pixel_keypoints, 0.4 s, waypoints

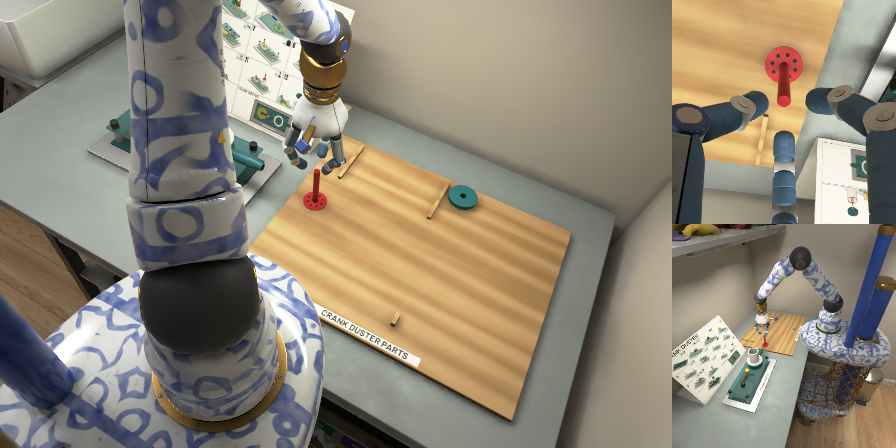R -33 -115 917, -7 60 79, -68 -61 41, 33, tips 0 -22 147, 23 13 146, -21 12 147. Base. Camera 785, 7 -61 -79

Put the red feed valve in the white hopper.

R483344525487427526474411518t500510500i494496500m508495500 B500500500
